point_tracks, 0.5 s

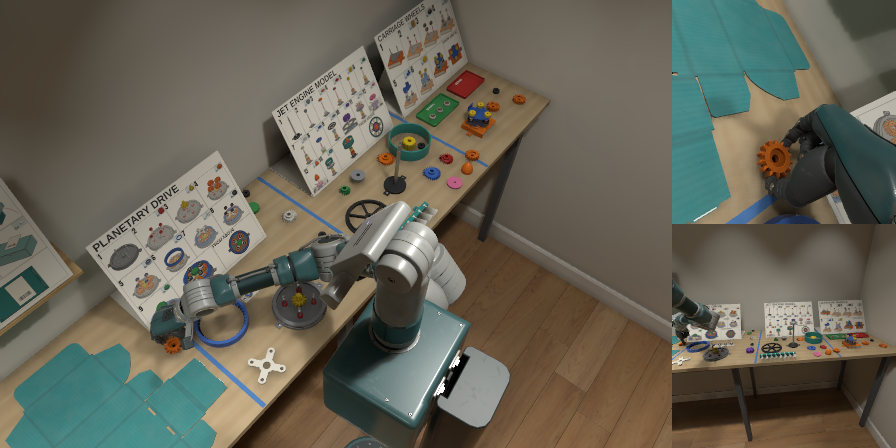R -413 300 1444, 0 62 79, -100 -1 2, 23, tips 15 21 124, 15 73 126, 6 44 65, -10 41 59, -21 40 53. Base. Camera 1351, 0 -61 -79
0: (161.1, 318.0, 1.349)
1: (181.1, 341.0, 1.444)
2: (164.2, 340.7, 1.444)
3: (0.015, 0.021, 0.124)
4: (0.015, 0.073, 0.126)
5: (0.006, 0.044, 0.065)
6: (-0.010, 0.041, 0.059)
7: (-0.021, 0.040, 0.053)
base: (0.000, 0.000, 0.000)

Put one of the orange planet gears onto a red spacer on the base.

0: (177.3, 299.0, 1.305)
1: (193.8, 323.9, 1.399)
2: (182.3, 323.9, 1.399)
3: (0.015, 0.028, 0.123)
4: (0.015, 0.067, 0.125)
5: (0.006, 0.045, 0.065)
6: (-0.011, 0.043, 0.058)
7: (-0.021, 0.041, 0.053)
